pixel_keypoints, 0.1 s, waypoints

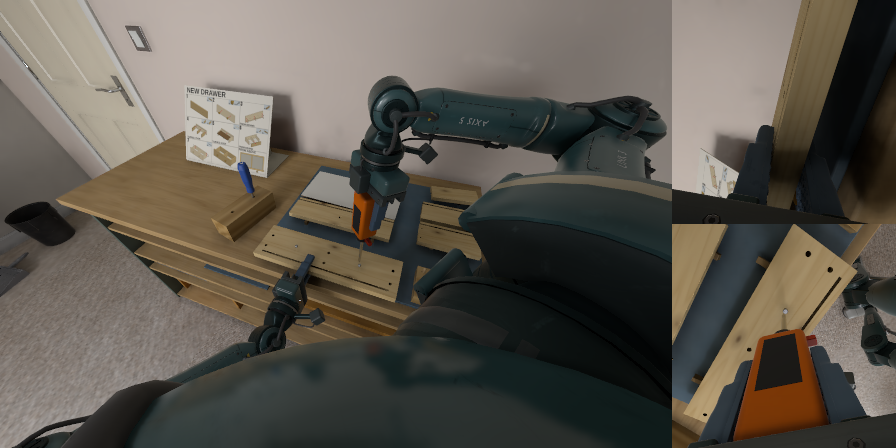R 65 -16 463, -5 71 70, 43 65 -63, 42. L -68 101 605, 35 -68 65, 1 69 72, 18. Base. Head -40 46. Camera 549, 0 -69 -72

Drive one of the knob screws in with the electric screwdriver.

R542410501525478494538502507 L451616500474559491473552511 B500500500 E503499
